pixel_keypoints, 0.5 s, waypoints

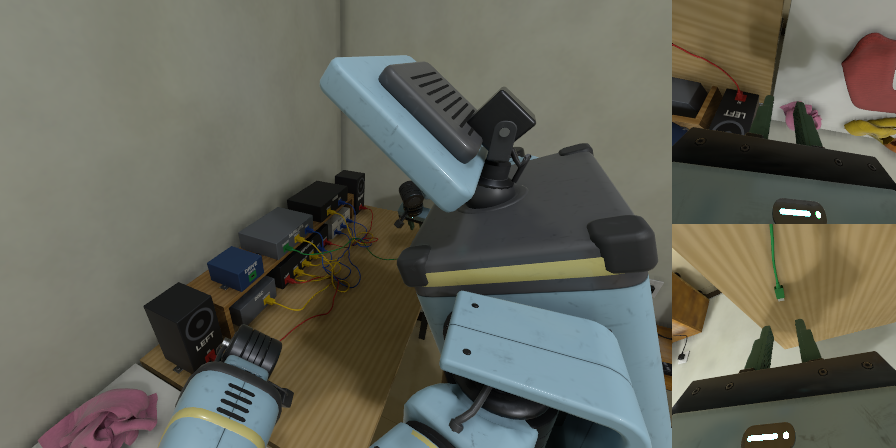R 318 16 1201, 31 56 77, -81 -28 52, 31. L -214 328 581, -43 65 63, -47 43 -77, 28. Base. Camera 706, -1 -88 -48

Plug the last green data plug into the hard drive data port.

R576493537587523530576517532 L400725500377773500396741500 B500499500
